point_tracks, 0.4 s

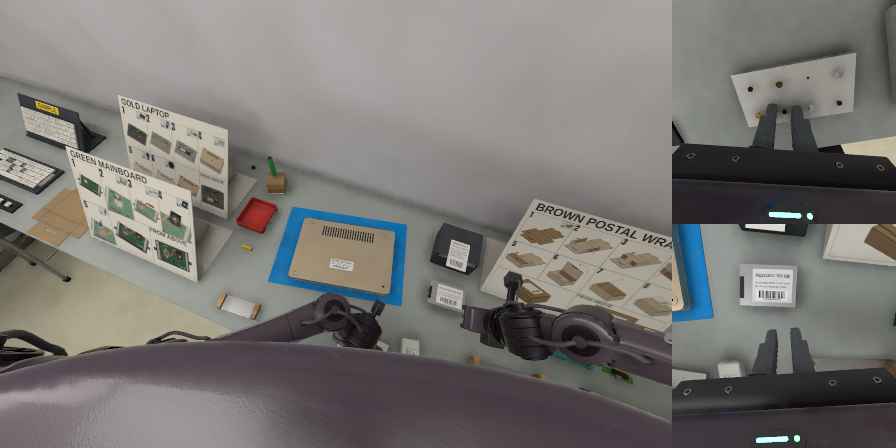R 322 217 659, 7 20 98, 98 16 -10, 14. L 48 325 725, 0 53 85, 78 53 -33, 16. Base. Camera 813, 0 -52 -85
0: (498.6, 323.4, 0.541)
1: (465.4, 314.5, 0.660)
2: (480.4, 317.3, 0.657)
10: (356.8, 341.7, 0.623)
11: (359.3, 354.3, 0.719)
12: (348.1, 344.9, 0.730)
base: (0.000, 0.000, 0.000)

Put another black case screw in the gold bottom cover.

0: (498.6, 323.4, 0.541)
1: (465.4, 314.4, 0.660)
2: (480.4, 317.3, 0.657)
10: (356.7, 341.7, 0.622)
11: (356.8, 352.2, 0.721)
12: (350.6, 346.9, 0.728)
